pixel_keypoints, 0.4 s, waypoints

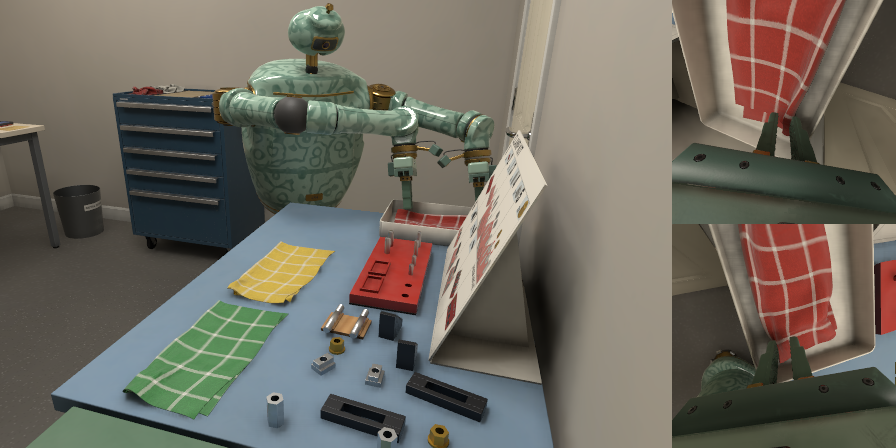R 190 -52 1220, 7 100 7, -26 8 -96, 17. L 367 -33 1176, 8 100 5, 27 -7 96, 18. Base. Camera 430, 2 -93 -36

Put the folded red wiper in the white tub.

R568372485572441494570442483 L640378484643449493643451482
